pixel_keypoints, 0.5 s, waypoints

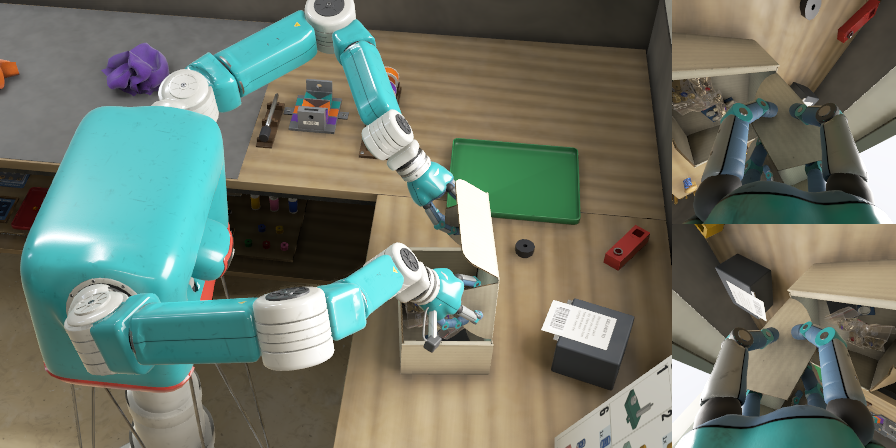R 223 140 1717, 65 32 69, -50 -50 70, 21, tips 0 -17 123, 20 0 124, 0 18 123, -18 0 123. L 226 -4 1860, 64 71 30, 51 -68 53, 21, tips 0 17 123, 19 0 123, 0 -17 123, -18 0 123. Base. Camera 1454, -1 -72 -69

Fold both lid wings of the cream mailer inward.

R588584500632627504621617498t500509500i495500499m500491500r498500500 L582423498622491499614505505t500491500m500508500r510500500 B500500500
